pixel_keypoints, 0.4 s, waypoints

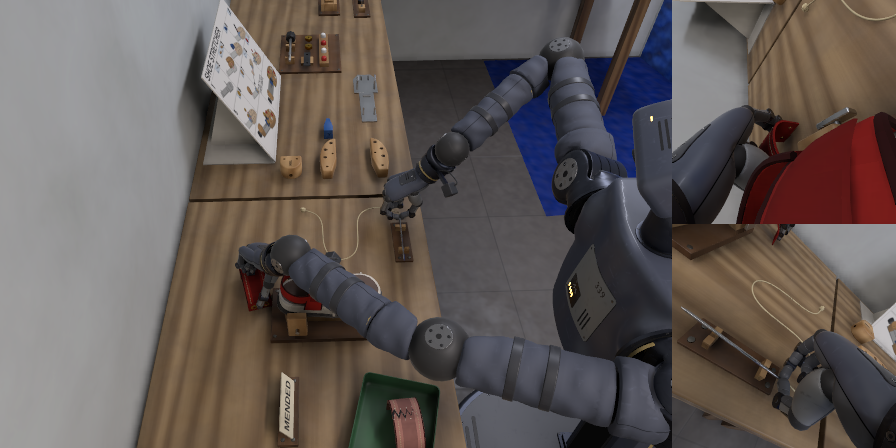R 148 -12 1364, 1 70 72, -100 3 -2, 0, tips 18 38 106, 19 51 108, 7 45 63, -10 43 56, -22 42 51. L -169 126 1209, -36 72 58, 30 69 -66, 87, tips 15 3 124, 24 -98 125, 6 -99 126, -10 -40 61, -21 -40 55. Base. Camera 986, 0 -69 -72

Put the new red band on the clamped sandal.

R564435500566491500554491500t502507497i502492495m500500500r500500500l500500500 L436520490423606495415557487t500483501i500509501m500508500r500500497l500499497 B500500500
